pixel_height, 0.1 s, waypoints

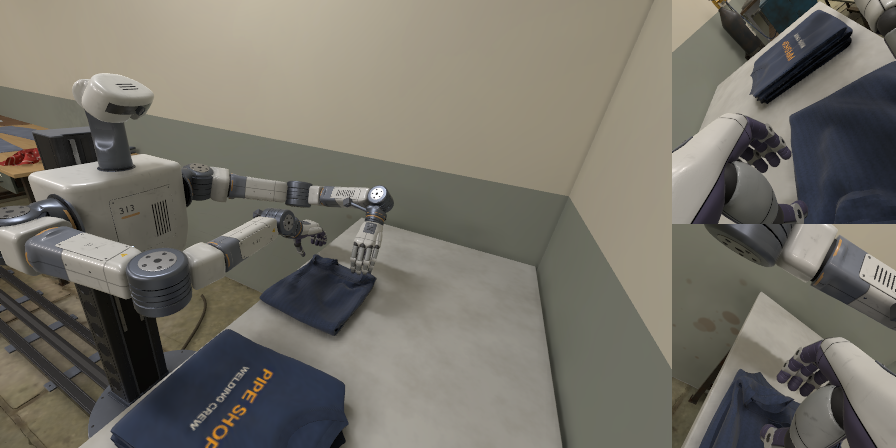R -50 499 870, 18 95 26, 52 -32 79, 46, tips 15 17 124, 21 77 125, 4 77 125, -12 78 122, -27 80 110. L 109 501 780, -6 99 -16, 33 17 93, 46, tips 15 -17 124, 21 -77 125, 4 -77 125, -13 -77 121, -28 -80 110. Base. Camera 615, 4 42 90, 100 -8 0

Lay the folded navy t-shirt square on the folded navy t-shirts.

R298253113491498506499t500500500i500500500m500500500r500500500l500500500 L350274111499499500499t500500500i500500500m500500500r500500500l500500500 B500500500
